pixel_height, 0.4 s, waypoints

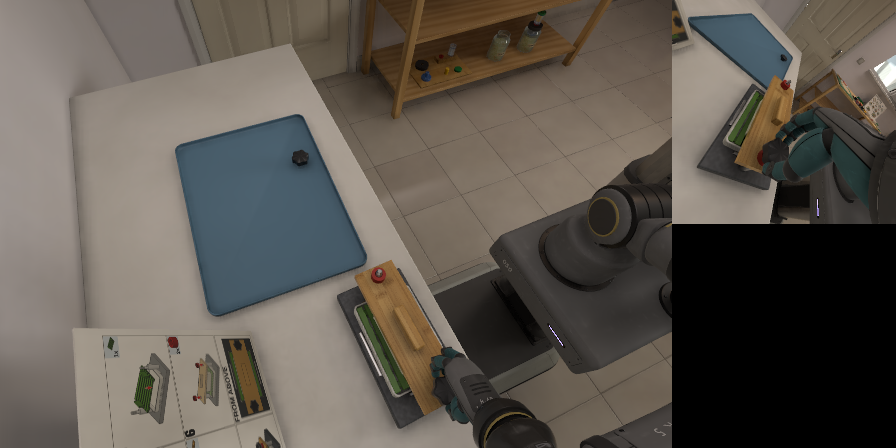R 155 544 48, -1 100 0, -15 0 99, 34, tips 13 14 105, 20 60 105, 5 61 106. Base. Camera 674, 1 87 49, 100 -1 0

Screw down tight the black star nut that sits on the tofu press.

R447388132500404499513t500492499i500510500m500508500 B500500500
